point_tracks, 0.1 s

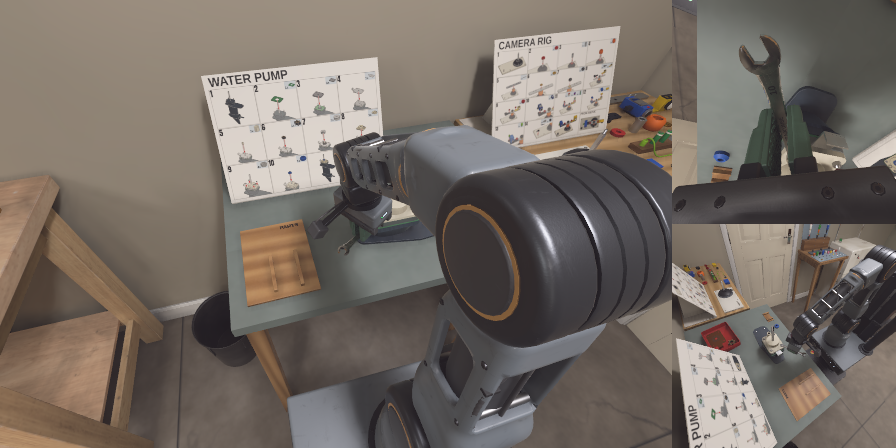R 56 10 650, 9 58 81, -74 -50 44, 10. Base. Head -14 49. Camera 590, 0 -66 -75
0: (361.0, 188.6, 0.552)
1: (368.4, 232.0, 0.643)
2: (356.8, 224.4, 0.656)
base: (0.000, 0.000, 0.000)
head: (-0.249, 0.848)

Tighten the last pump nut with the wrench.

0: (360.7, 187.6, 0.550)
1: (366.1, 229.9, 0.643)
2: (358.2, 224.9, 0.652)
